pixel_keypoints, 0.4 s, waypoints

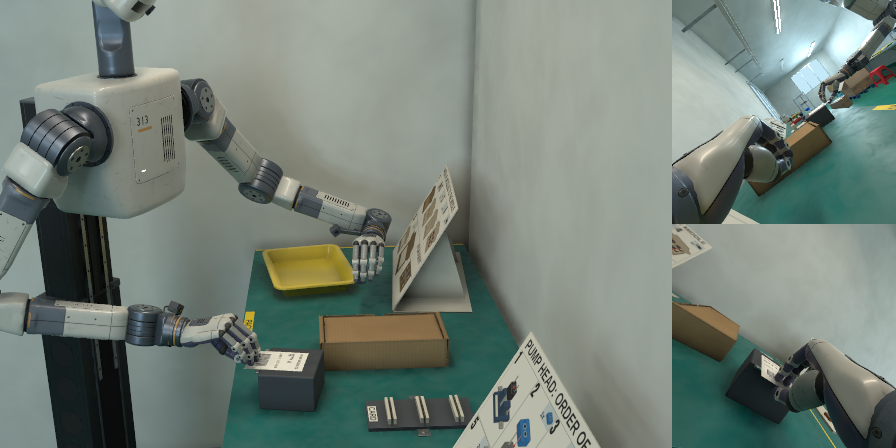R -167 261 1672, 71 69 11, 68 -65 -32, 6, tips 15 34 125, 21 54 125, 4 55 125, -13 51 122, -28 53 109. L 56 130 2028, -10 89 -44, 13 45 88, 0, tips 15 -43 123, 21 -54 125, 4 -49 125, -13 -51 121, -27 -53 109. Base. Camera 846, -2 -95 -31

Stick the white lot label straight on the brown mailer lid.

R371634499412700499418690500t501510497i500496498m500496499r500498499l500497500 L526513500522583502522576498t500498500i500501500m500501500r500499500l500500499 B500499500
